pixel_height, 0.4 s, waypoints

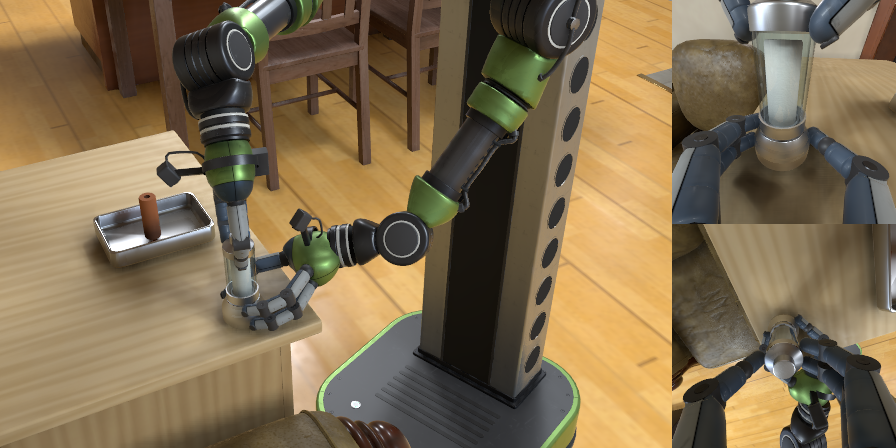R -130 633 874, 1 100 1, -23 -1 97, 37, tips 0 -29 145, 12 25 146, -12 25 147. L -129 730 876, -79 23 -56, -57 7 82, 47, tips 0 32 145, 12 -30 146, -12 -35 145. Base. Camera 751, 0 57 82, 100 1 0

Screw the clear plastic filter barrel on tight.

R236245118498513500507t500498500i500503500m500504500 L243302020500500500485t500467488i500527491m500529492 B500499500
